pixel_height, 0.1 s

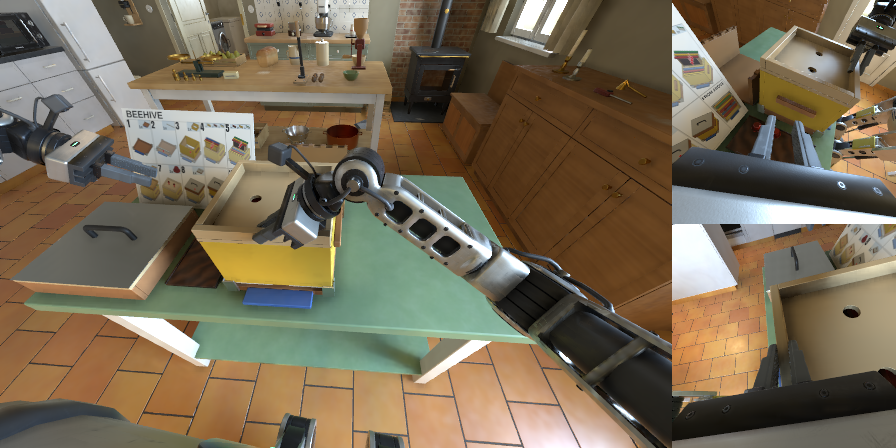R -131 299 269, -78 62 6, 6 -2 100, 15. L -401 271 404, 82 54 16, 19 0 -98, 24. Base. Head 9 46. Camera 514, 0 72 69, 100 0 0

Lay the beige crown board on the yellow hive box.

R262231215502500500485 L146175244 B500500500 E499500
